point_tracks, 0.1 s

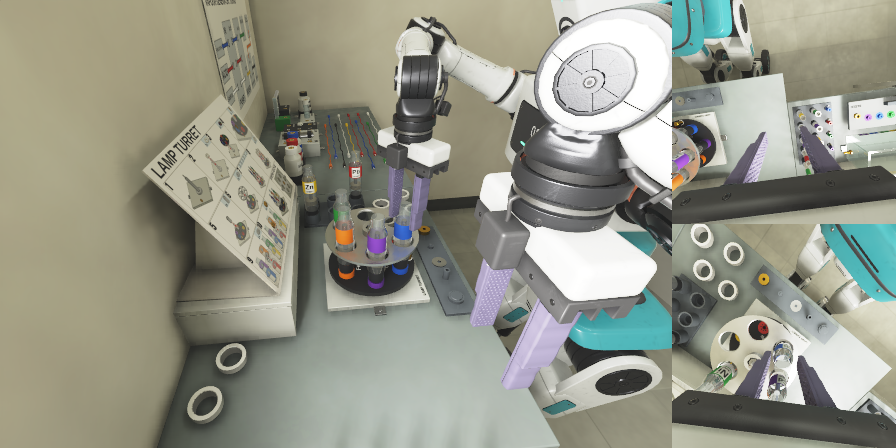R 138 -14 642, 5 81 59, 57 46 -68, 48. L 168 124 331, 5 82 58, 8 57 -82, 60. Base. Camera 547, -5 -81 -58
0: (409.2, 160.4, 0.571)
1: (392.3, 208.6, 0.665)
2: (416.4, 223.7, 0.619)
10: (534.3, 254.4, 0.262)
11: (519.5, 380.4, 0.299)
12: (480.6, 311.7, 0.364)
base: (0.000, 0.000, 0.000)

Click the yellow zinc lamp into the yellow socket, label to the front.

0: (406.3, 136.8, 0.554)
1: (389.7, 189.0, 0.650)
2: (414.1, 204.5, 0.599)
10: (534.5, 254.3, 0.262)
11: (519.7, 380.3, 0.298)
12: (480.7, 311.7, 0.364)
